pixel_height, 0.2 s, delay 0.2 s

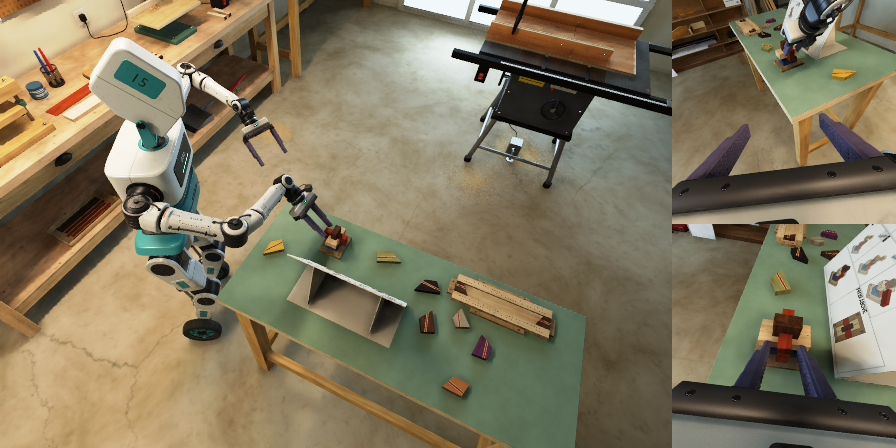R -3 1265 930, 64 70 -31, -43 0 -90, 45. L -244 1190 1271, 55 59 -59, -73 0 -69, 118. Base. Camera 1349, 2 80 60, 100 -3 0

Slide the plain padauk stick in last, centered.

R316218131500500500540 L272156159 B500500500
